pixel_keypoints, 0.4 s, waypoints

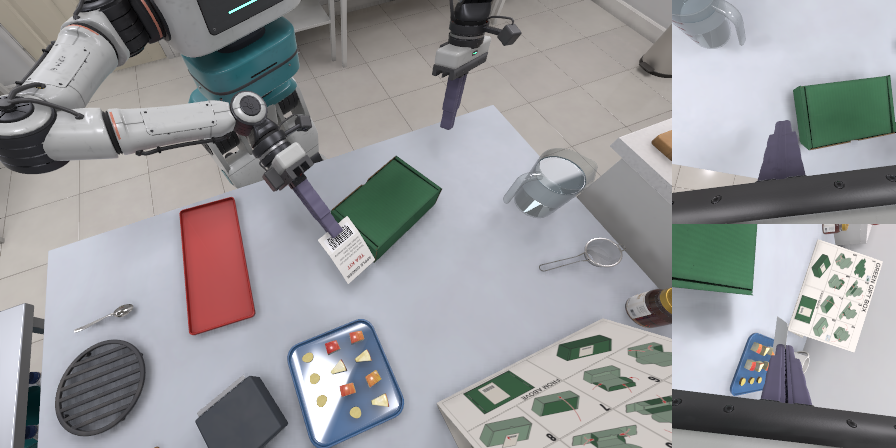R -5 11 598, 59 79 17, 33 -5 -94, 0. L 257 -233 723, 5 70 71, -71 52 -47, 0. Base. Camera 1496, -4 -47 -88

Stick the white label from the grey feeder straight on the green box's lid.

R490380575524454567527453578 L615320504593400486598397491 B500500500
